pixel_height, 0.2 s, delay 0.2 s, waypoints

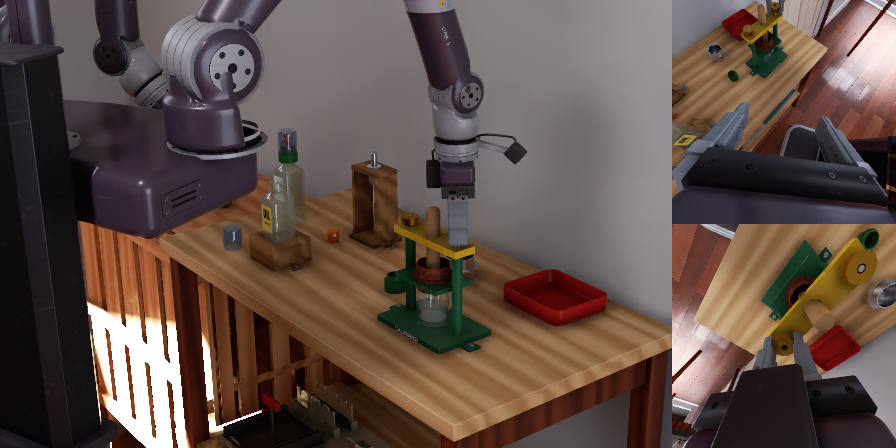R 167 628 1591, 2 100 2, 7 -2 100, 27. L -205 527 1674, 64 73 -23, -40 7 -92, 94. Base. Camera 813, -1 36 93, 100 3 0

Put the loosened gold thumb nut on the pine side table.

R456232185499455499473 L214159285500500500500 B499500500
